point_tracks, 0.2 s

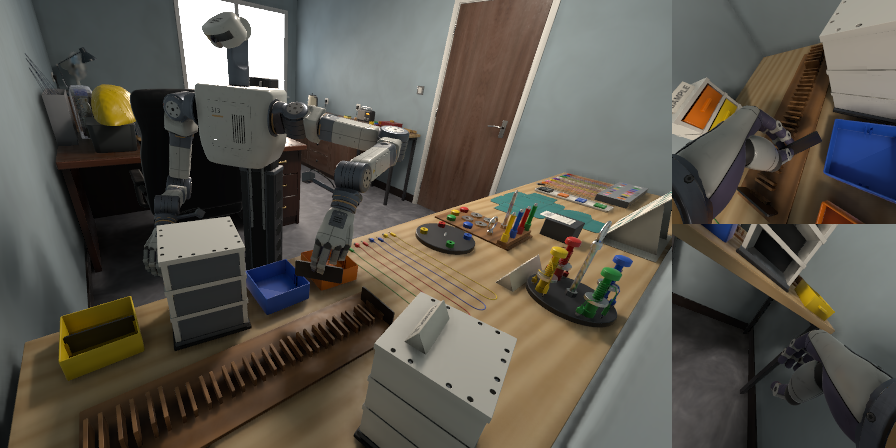R -521 146 937, -1 99 15, 27 14 -95, 30, tips 15 24 125, 20 69 125, 4 69 125, -12 70 122, -28 72 109. L -39 96 697, -24 87 44, 18 -40 90, 0, tips 15 -40 124, 24 -54 126, 6 -54 125, -10 -43 56, -22 -42 50. Base. Camera 1314, 8 -89 -44
0: (164.8, 231.9, 0.920)
1: (169.9, 267.5, 0.961)
2: (165.7, 272.2, 0.914)
3: (0.015, 0.024, 0.125)
4: (0.020, 0.069, 0.125)
5: (0.004, 0.069, 0.125)
6: (-0.012, 0.070, 0.122)
7: (-0.028, 0.072, 0.109)
10: (330.2, 219.2, 0.645)
11: (319.3, 262.1, 0.706)
12: (317.3, 266.6, 0.688)
13: (0.015, -0.040, 0.124)
14: (0.024, -0.054, 0.126)
15: (0.006, -0.054, 0.125)
16: (-0.010, -0.043, 0.056)
17: (-0.022, -0.042, 0.050)
base: (0.000, 0.000, 0.000)

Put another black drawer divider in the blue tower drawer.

0: (164.8, 231.9, 0.920)
1: (169.9, 267.5, 0.961)
2: (165.7, 272.1, 0.914)
3: (0.015, 0.025, 0.125)
5: (0.004, 0.070, 0.125)
10: (321.2, 214.8, 0.656)
11: (310.6, 258.1, 0.715)
12: (309.9, 262.7, 0.696)
13: (0.017, -0.058, 0.117)
14: (0.022, -0.043, 0.122)
15: (0.005, -0.047, 0.122)
16: (-0.010, -0.042, 0.056)
17: (-0.021, -0.042, 0.050)
